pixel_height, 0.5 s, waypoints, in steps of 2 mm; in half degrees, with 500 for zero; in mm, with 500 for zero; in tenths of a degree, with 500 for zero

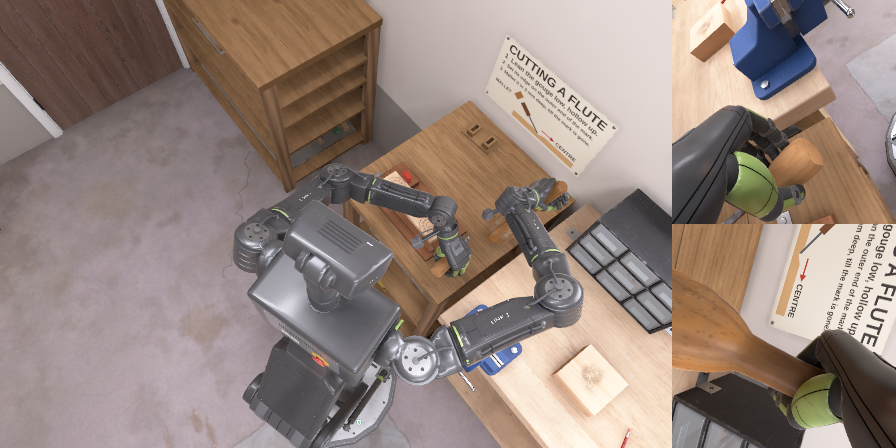R 580 1219 607, 79 56 -24, 21 12 97, 0, tips 15 45 121, 22 47 125, 5 41 121, -12 47 122, -27 47 108. L 283 1343 481, -11 99 8, -64 -13 76, 32, tips 16 -22 124, 21 -70 125, 4 -68 125, -12 -64 122, -27 -66 109. Base. Camera 2278, -2 91 42, 100 2 0

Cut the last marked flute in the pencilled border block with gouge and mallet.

R554205530501500502501t507535478i495466477m500495496r500500499l500500500 L444269447505514500485t503463486i499522492m500510497r500503499l500500500 B500500500
